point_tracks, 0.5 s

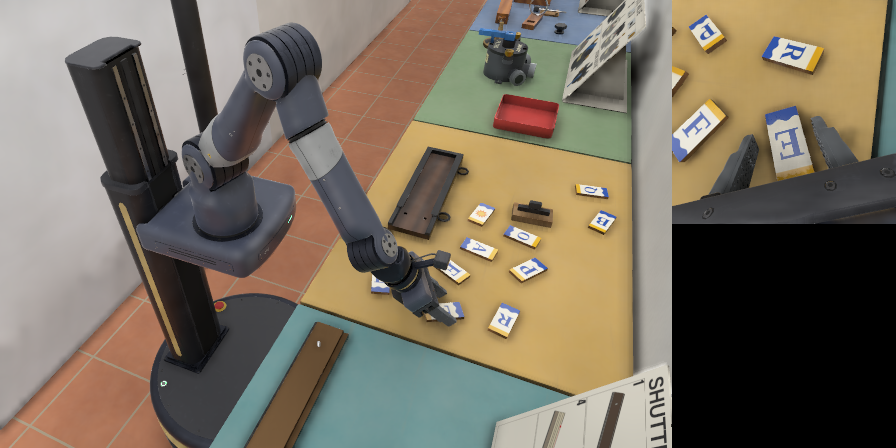R 211 159 977, 67 52 54, 9 66 -75, 60. Base. Camera 795, -1 -75 -67
0: (406.9, 276.4, 0.913)
1: (438.0, 289.0, 1.007)
2: (448.4, 321.1, 0.947)
base: (0.000, 0.000, 0.000)

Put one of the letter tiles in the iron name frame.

0: (406.1, 280.3, 0.919)
1: (437.0, 292.5, 1.014)
2: (447.4, 324.6, 0.954)
